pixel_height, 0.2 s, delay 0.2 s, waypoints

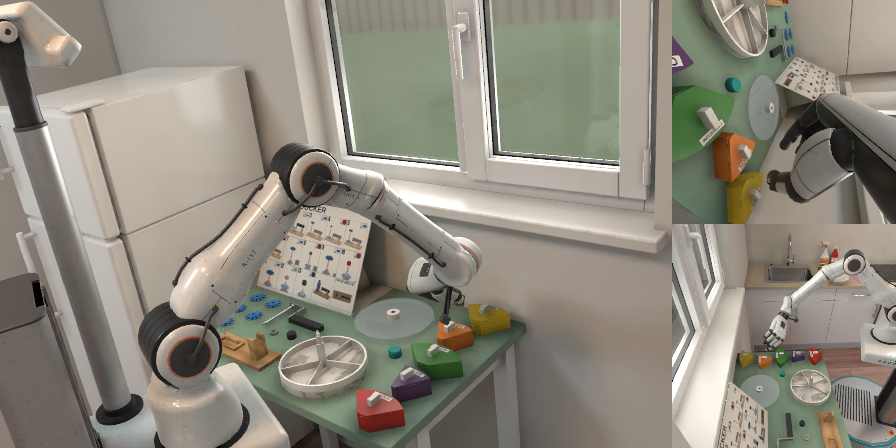R 154 810 1487, 41 72 55, -79 -2 62, 23, tips 21 35 176, 22 97 178, 9 62 106, -14 57 94, -30 55 85. Base. Camera 957, -5 36 93, 99 15 0

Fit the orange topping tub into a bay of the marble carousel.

R447308113500509505501t501500499i500501500m500500500r500499500l500500500 B500500500
